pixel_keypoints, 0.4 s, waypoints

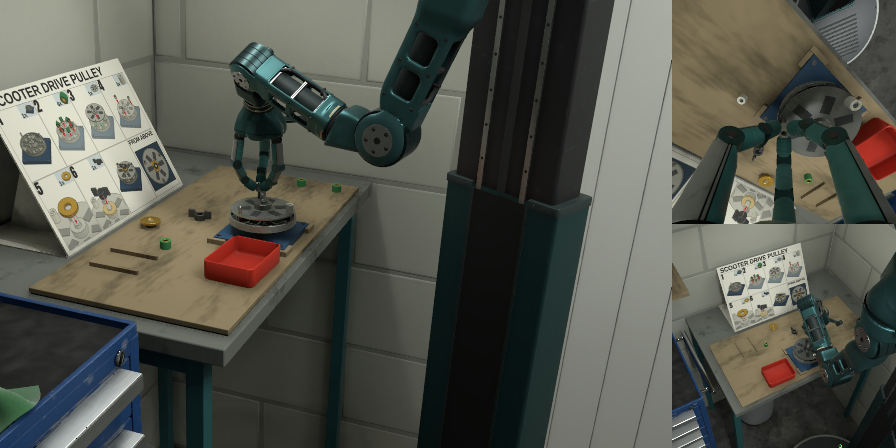R -145 -78 1511, -6 93 37, -12 36 -92, 8, tips 0 -13 152, 11 6 152, -10 6 152. Base. Camera 594, 6 -93 -37

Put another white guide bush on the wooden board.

R410338518409426515410430520t500506497i492495496m507496496 B500500499
